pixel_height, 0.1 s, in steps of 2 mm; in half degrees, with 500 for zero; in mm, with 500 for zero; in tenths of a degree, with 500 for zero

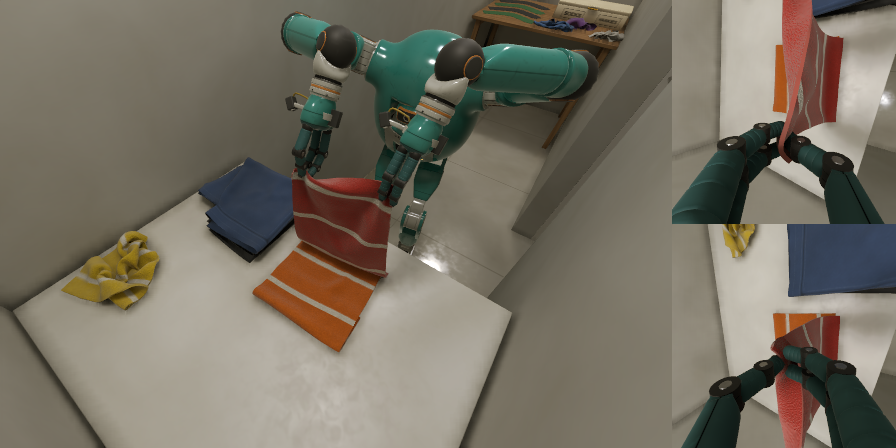R -58 417 507, -27 86 -43, 45 51 73, 0, tips 0 -8 146, 12 7 146, -12 8 146. L 111 398 413, -36 86 -36, 45 50 74, 0, tips 0 4 146, 12 -5 147, -12 -3 146. Base. Camera 1490, 2 76 65, 100 -2 0

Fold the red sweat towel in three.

R302175531500500500500t500529482i500479489m500479489 L387201540500500500500t500472481i500524486m500522487 B500500500
